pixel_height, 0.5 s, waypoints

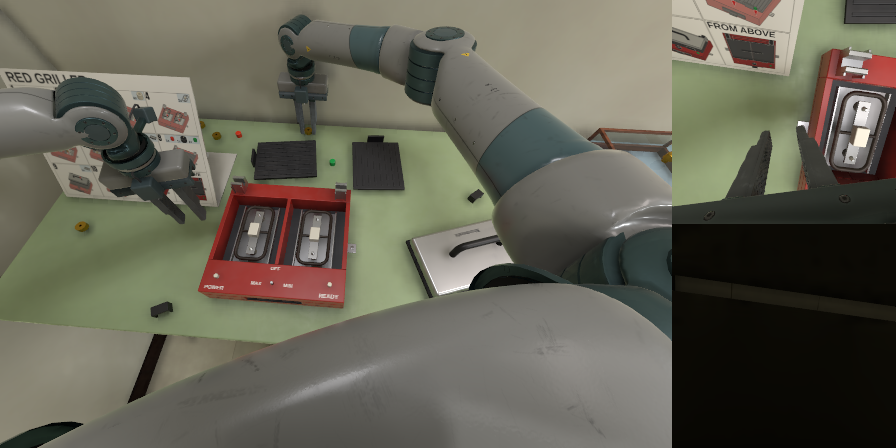R -86 570 659, 0 100 0, 100 0 -9, 25. L -319 490 293, 1 100 0, 98 -1 21, 34. Base. Camera 588, 0 87 48, 100 0 0

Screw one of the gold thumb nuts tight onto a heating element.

R307128046500483500491 L160213092500481500500 B500500500
